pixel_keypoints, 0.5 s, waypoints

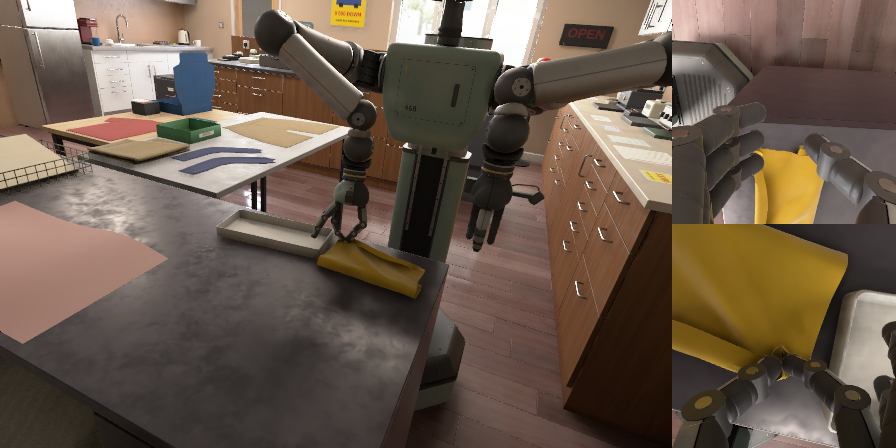R 25 31 1026, -14 97 21, -99 -14 2, 0, tips 0 -11 146, 23 80 144, 0 6 148, -23 80 144. L 312 33 844, -6 89 45, -44 38 -81, 30, tips 0 25 145, 23 -23 147, 0 -23 146, -23 -23 147. Base. Camera 527, 8 -89 -44

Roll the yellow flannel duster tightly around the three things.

R514453530512520522505518521t500496498i500514492m500504498r500514492 L655444500640527504643515497t500500500i500500500m500500500r500500500 B500500500
